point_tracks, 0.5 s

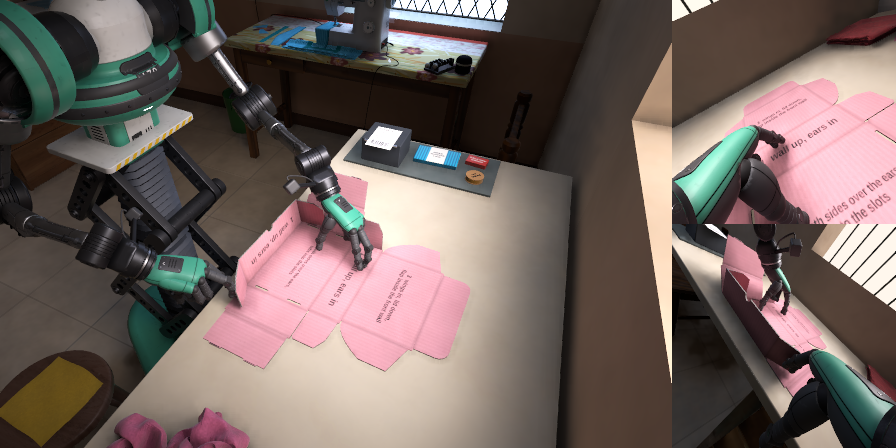R -266 143 843, 17 69 70, 98 -18 -7, 95, tips 15 -8 124, 24 102 126, 7 101 126, -10 40 66, -21 39 59. L 10 71 946, -10 88 46, -85 -32 43, 96, tips 15 11 122, 24 -104 125, 6 -105 125, -10 -40 67, -21 -39 60. Base. Camera 697, 0 -75 -66
0: (178.6, 255.7, 0.759)
1: (177.5, 297.9, 0.847)
2: (231.6, 288.4, 0.839)
3: (0.015, -0.008, 0.124)
4: (0.024, 0.102, 0.126)
5: (0.007, 0.101, 0.126)
6: (-0.010, 0.040, 0.066)
7: (-0.021, 0.039, 0.059)
10: (345.2, 206.7, 0.890)
11: (318.4, 245.3, 0.971)
12: (361.6, 263.1, 0.921)
13: (0.015, 0.011, 0.122)
14: (0.024, -0.104, 0.125)
15: (0.006, -0.105, 0.125)
16: (-0.010, -0.040, 0.067)
17: (-0.021, -0.039, 0.060)
base: (0.000, 0.000, 0.000)

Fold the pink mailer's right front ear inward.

0: (194.7, 249.1, 0.763)
1: (199.2, 281.0, 0.864)
2: (234.7, 287.6, 0.842)
3: (0.016, 0.015, 0.127)
4: (0.023, 0.091, 0.128)
5: (0.006, 0.091, 0.126)
6: (-0.010, 0.040, 0.063)
7: (-0.020, 0.039, 0.056)
10: (345.5, 211.7, 0.900)
11: (320.6, 249.9, 0.979)
12: (359.2, 266.4, 0.934)
13: (0.012, 0.005, 0.123)
15: (0.004, -0.107, 0.126)
16: (-0.010, -0.039, 0.067)
